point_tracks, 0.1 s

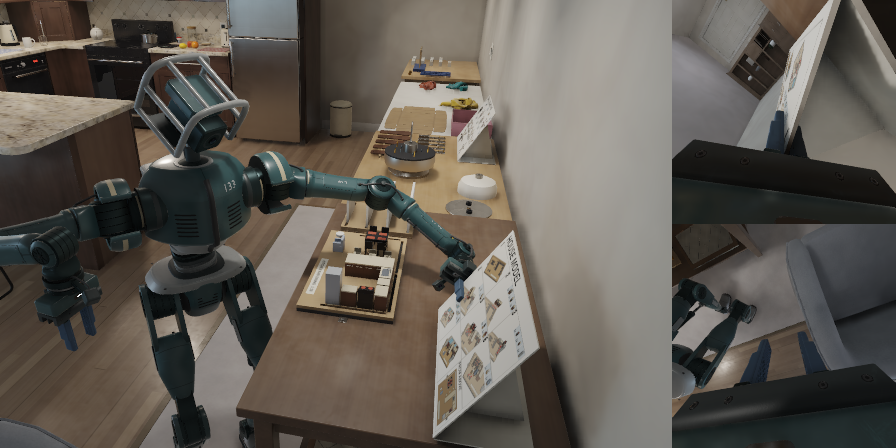R -513 227 1003, -1 89 46, -35 43 -83, 39. L 316 185 1245, -21 46 -87, 85 53 8, 3. Base. Camera 855, 1 -89 -46
0: (65.7, 286.3, 0.947)
1: (91.0, 326.9, 1.027)
2: (68.5, 344.9, 0.978)
10: (460.8, 271.2, 1.349)
11: (465.2, 299.5, 1.246)
12: (457.6, 294.8, 1.244)
base: (0.000, 0.000, 0.000)

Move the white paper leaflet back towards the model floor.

0: (65.6, 286.4, 0.947)
1: (90.9, 327.0, 1.027)
2: (68.3, 345.0, 0.978)
10: (460.3, 269.5, 1.375)
11: (464.8, 296.6, 1.271)
12: (457.2, 291.8, 1.270)
